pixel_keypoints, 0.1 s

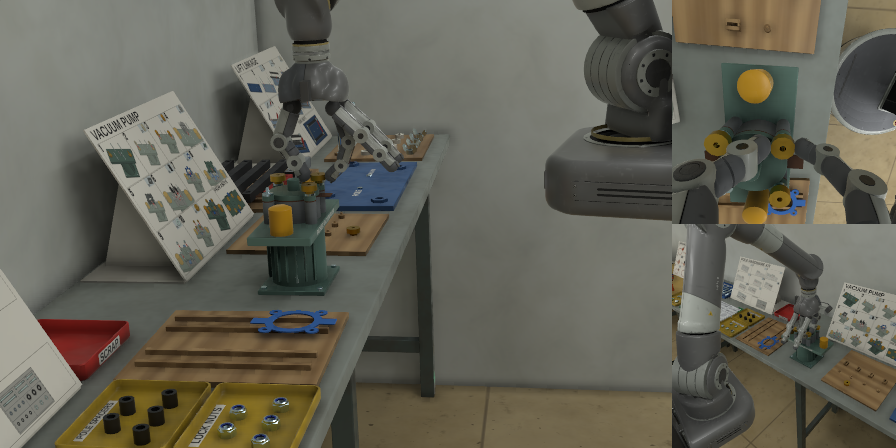R -29 -90 1632, 6 96 27, 98 0 -20, 23, tips 0 -26 176, 30 124 157, 0 20 178, -30 125 157. Base. Camera 541, -6 -96 -27

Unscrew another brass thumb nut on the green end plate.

R477307500471416501492416500t500502500i500499501m500496498r500498502 B500500500
